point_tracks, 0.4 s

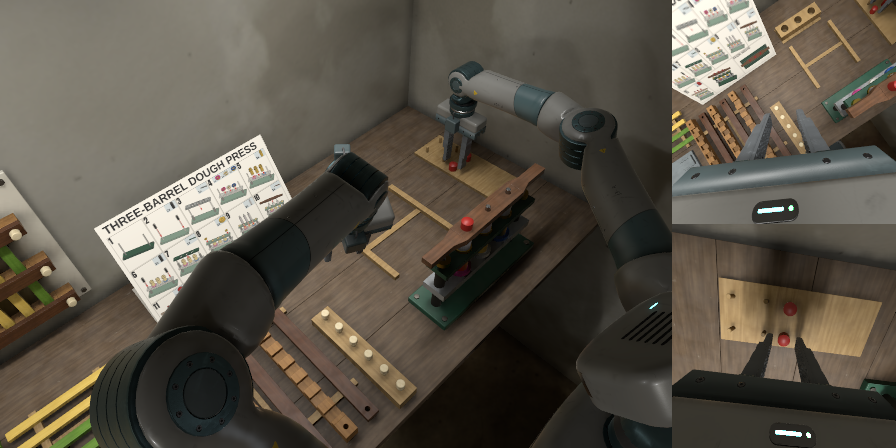R 335 -182 1411, 6 66 75, 67 53 -52, 42. L 11 45 875, -5 35 93, 96 -24 14, 47. Base. Camera 997, -6 -66 -75
0: (458.8, 124.2, 1.321)
1: (445.0, 153.6, 1.427)
2: (462.2, 163.7, 1.395)
10: (346.0, 224.6, 0.763)
11: (359.6, 243.7, 0.880)
12: (323.3, 253.3, 0.871)
base: (0.000, 0.000, 0.000)

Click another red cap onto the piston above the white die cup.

0: (457.4, 129.6, 1.334)
1: (443.8, 158.2, 1.440)
2: (460.9, 168.4, 1.408)
10: (346.0, 224.5, 0.764)
11: (359.5, 243.7, 0.880)
12: (323.3, 253.2, 0.871)
